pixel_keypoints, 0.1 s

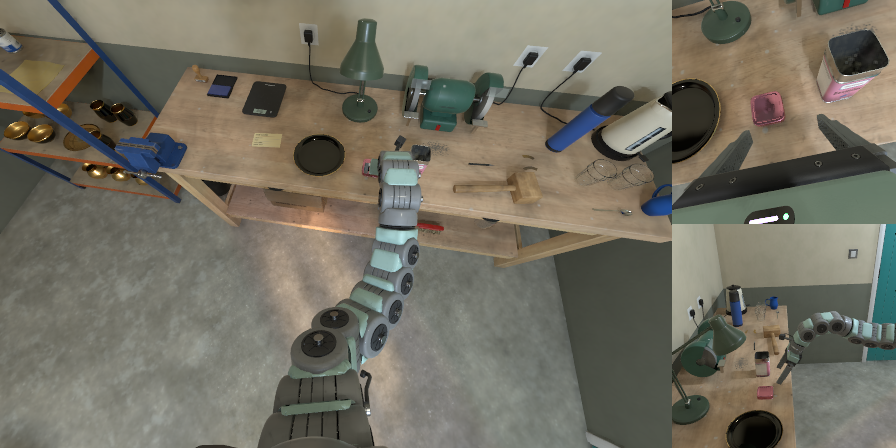R 174 -195 842, 8 -14 99, 99 15 -5, 110. Camera 1685, 0 -36 -93

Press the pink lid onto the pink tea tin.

R543411512522413511556420510
